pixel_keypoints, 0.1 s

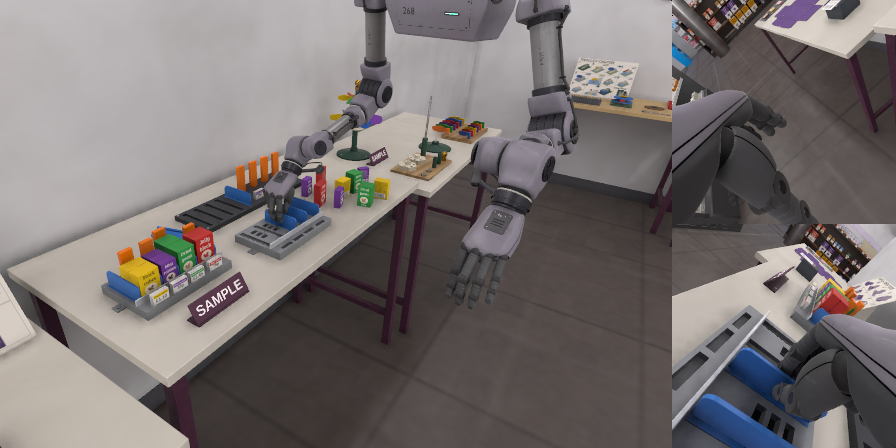R -166 -19 1305, -10 92 38, -49 29 -82, 0, tips 14 43 122, 21 55 125, 5 54 125, -12 43 55, -28 41 50. L 239 99 765, -4 88 47, 66 -33 67, 96, tips 15 12 123, 26 -105 124, 5 -106 125, -16 -106 122, -40 -102 103. Base. Camera 660, 4 -88 -47

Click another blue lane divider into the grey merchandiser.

R446432498447487503442490497t508542470i498473486m500476484r500500500l500500500 L648493501648562501618602502 B500500500
